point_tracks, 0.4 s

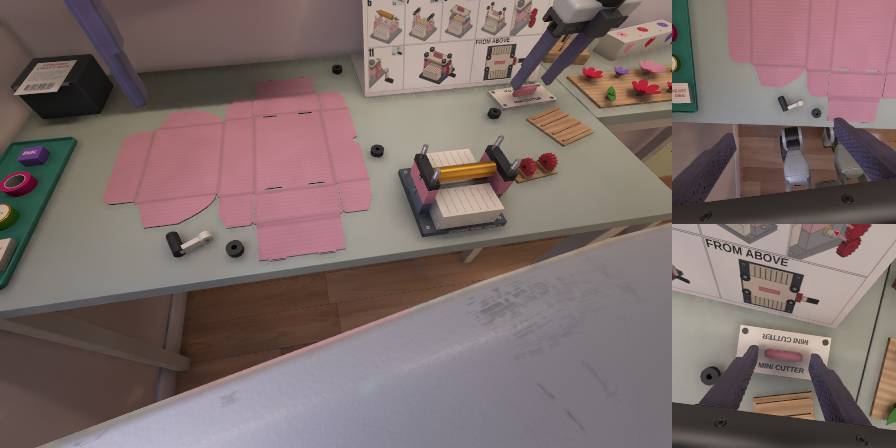R 425 -311 612, -5 36 93, 97 -20 13, 66. L -244 -101 238, 0 54 84, 94 -28 18, 128. Base. Head -19 57. Camera 390, 0 -55 -84
0: (579.7, 21.4, 0.501)
1: (514.6, 81.2, 0.607)
2: (549.8, 75.7, 0.618)
10: (-170.0, -120.5, 0.137)
11: (137.9, 85.7, 0.252)
12: (-62.3, 121.8, 0.225)
base: (0.000, 0.000, 0.000)
head: (-0.340, 0.995)

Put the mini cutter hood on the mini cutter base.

0: (570.5, 33.2, 0.518)
1: (508.8, 89.3, 0.624)
2: (543.1, 83.8, 0.636)
10: (-169.3, -120.5, 0.138)
11: (138.1, 85.6, 0.252)
12: (-62.0, 121.7, 0.225)
